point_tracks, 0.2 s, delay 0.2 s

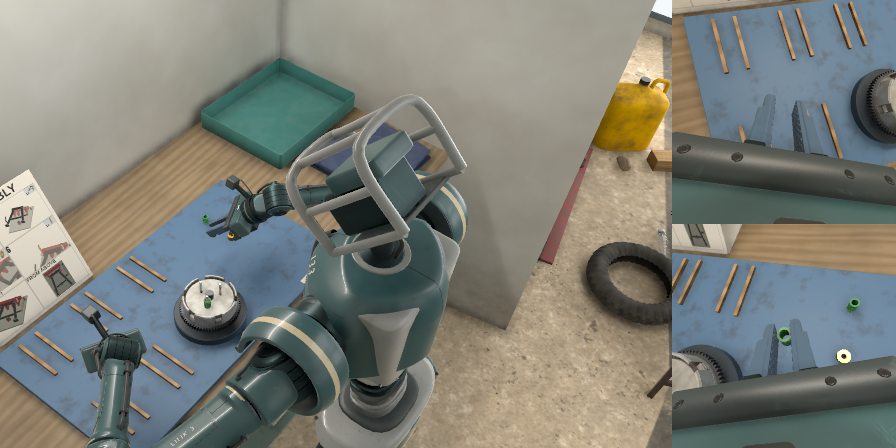R -299 11 1724, -79 32 52, 17 -70 69, 15. L -459 248 1425, -39 9 92, 87 -30 39, 21. Base. Camera 2233, 9 -69 -72
0: (248.4, 211.2, 1.662)
1: (210.4, 232.5, 1.712)
2: (214.6, 222.3, 1.736)
10: (113.8, 350.4, 1.315)
11: (117.9, 341.9, 1.433)
12: (97.9, 349.3, 1.417)
base: (0.000, 0.000, 0.000)

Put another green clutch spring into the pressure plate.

0: (244.3, 229.7, 1.581)
1: (204.5, 254.4, 1.625)
2: (206.9, 244.2, 1.647)
